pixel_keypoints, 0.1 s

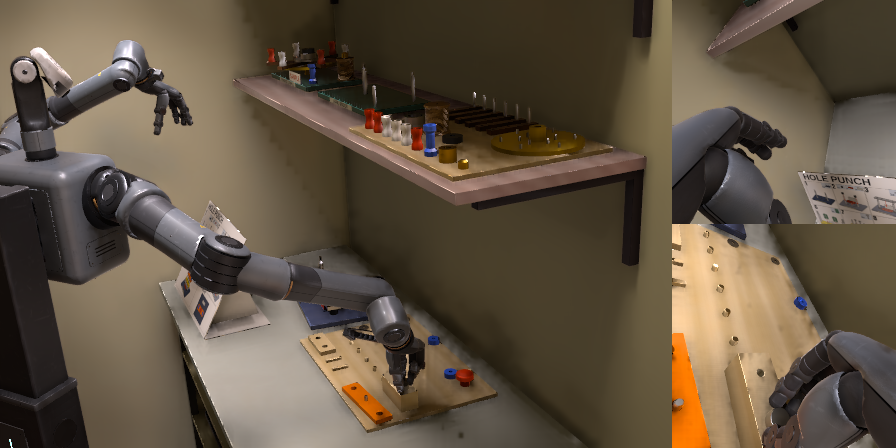R 143 337 1713, 7 94 33, 41 -33 85, 16, tips 16 29 124, 25 62 126, 6 63 125, -13 40 67. L -439 -264 2139, 7 94 33, -49 32 -81, 96, tips 17 13 122, 29 -106 123, 6 -107 125, -18 -107 121. Base. Camera 1779, -7 -94 -33

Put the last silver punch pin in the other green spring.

R563657499563736503567729495t501509498i500497498m500498499r500500498 L330285500 B500500500
